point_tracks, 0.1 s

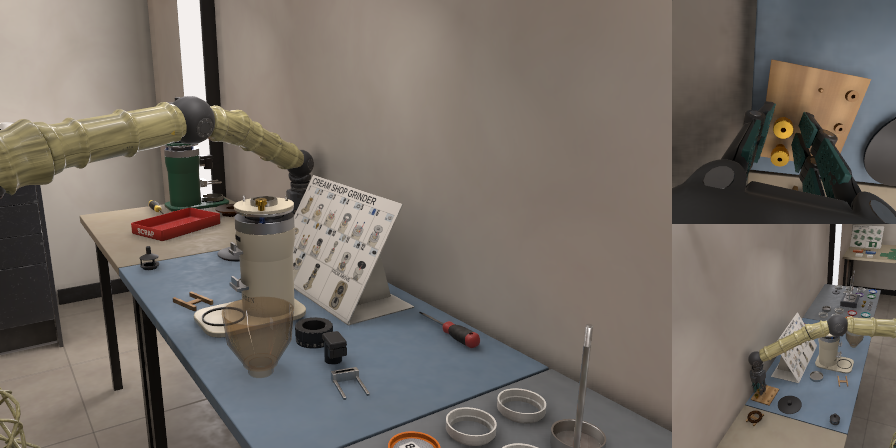R -110 34 1950, 1 96 27, -93 11 -36, 35. Base. Camera 594, -1 -96 -27
0: (299.8, 197.2, 1.917)
1: (308.8, 232.6, 1.960)
2: (292.6, 234.6, 1.940)
base: (0.000, 0.000, 0.000)

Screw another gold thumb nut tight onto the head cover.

0: (299.7, 197.0, 1.918)
1: (308.7, 232.4, 1.960)
2: (292.6, 234.4, 1.941)
